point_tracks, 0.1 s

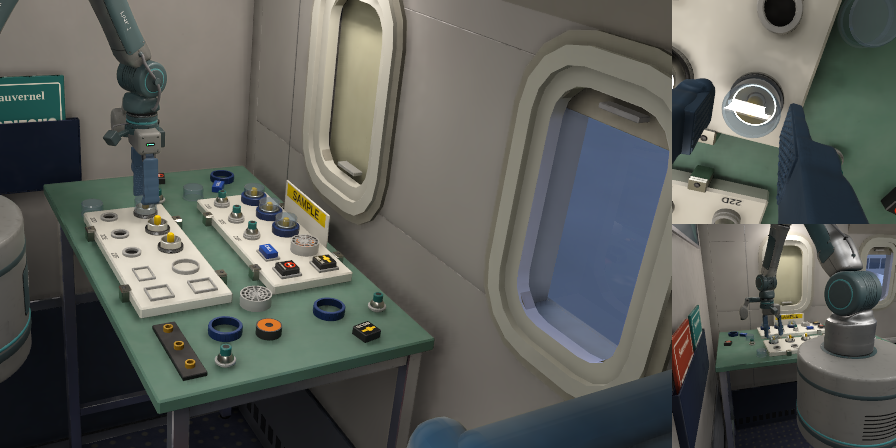R -414 -71 1742, -10 91 41, -47 -40 78, 53. Base. Camera 755, 9 -91 -41
0: (141.0, 136.1, 1.693)
1: (146.1, 196.0, 1.713)
2: (136.3, 183.3, 1.770)
base: (0.000, 0.000, 0.000)

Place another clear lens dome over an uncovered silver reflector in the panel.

0: (152.2, 122.7, 1.710)
1: (155.0, 182.7, 1.726)
2: (149.0, 169.5, 1.792)
